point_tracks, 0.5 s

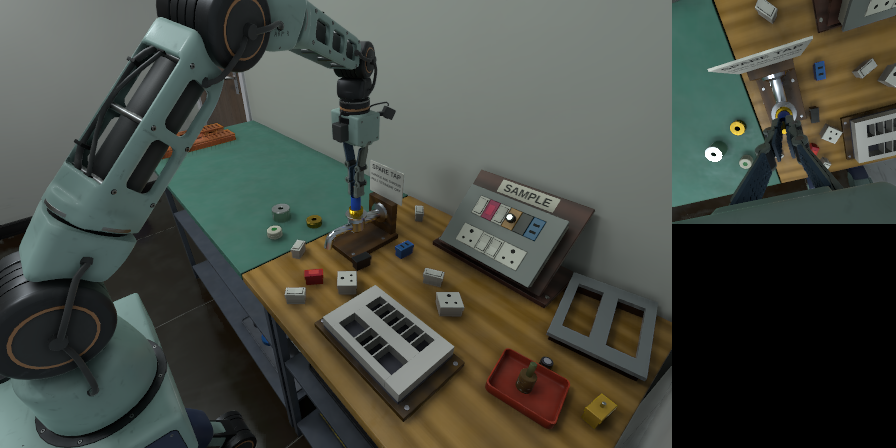R 48 -87 831, 5 83 55, 60 42 -68, 8. Base. Camera 560, -4 -83 -55
0: (354.3, 138.2, 0.765)
1: (351.4, 184.6, 0.841)
2: (358.9, 188.7, 0.822)
base: (0.000, 0.000, 0.000)

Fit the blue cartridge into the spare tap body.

0: (354.6, 145.8, 0.775)
1: (352.7, 191.6, 0.848)
2: (358.0, 194.6, 0.834)
